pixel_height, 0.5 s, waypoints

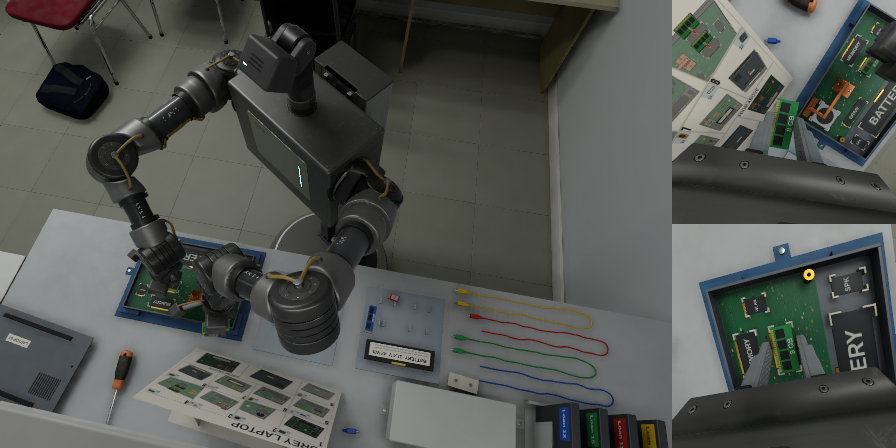R -494 1204 392, -32 95 6, 19 0 98, 35. L -292 1045 234, -28 95 -17, -14 14 98, 28. Base. Camera 1239, 0 90 44, 100 0 0

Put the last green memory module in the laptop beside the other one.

R163282037500500500477 L213324194500500500472 B500500500
